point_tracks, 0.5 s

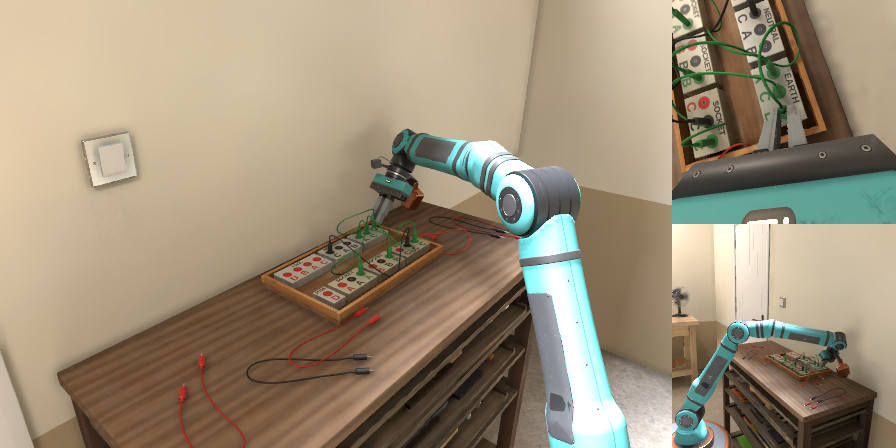R 115 -16 1418, -43 90 -2, -67 -30 68, 10. Base. Camera 632, -1 -91 -41
0: (393.8, 179.2, 1.420)
1: (379.8, 219.1, 1.408)
2: (371.9, 215.9, 1.429)
base: (0.000, 0.000, 0.000)

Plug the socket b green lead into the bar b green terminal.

0: (393.4, 183.4, 1.425)
1: (378.2, 222.7, 1.416)
2: (373.1, 220.6, 1.429)
